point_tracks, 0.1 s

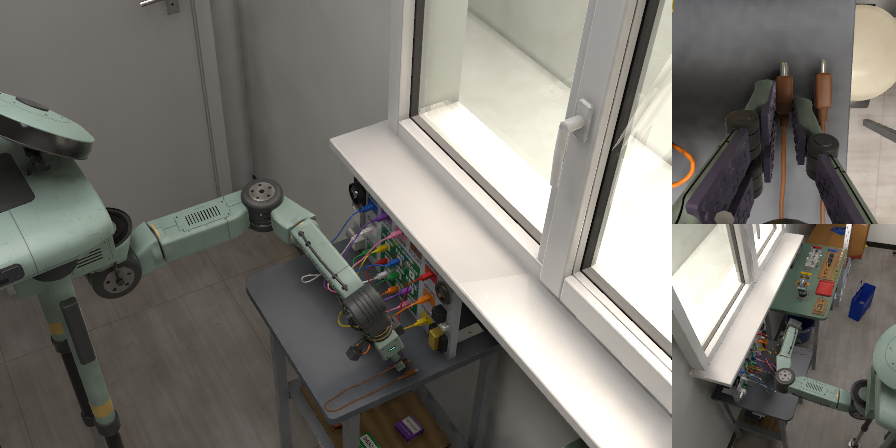R 136 308 1983, 31 58 76, 48 59 -65, 11. Base. Camera 2361, -1 -74 -68
0: (380.7, 334.4, 1.892)
1: (391.8, 355.3, 1.993)
2: (398.9, 364.8, 1.973)
base: (0.000, 0.000, 0.000)

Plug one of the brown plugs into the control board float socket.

0: (372.3, 317.3, 1.868)
1: (385.9, 341.0, 1.965)
2: (390.5, 347.2, 1.952)
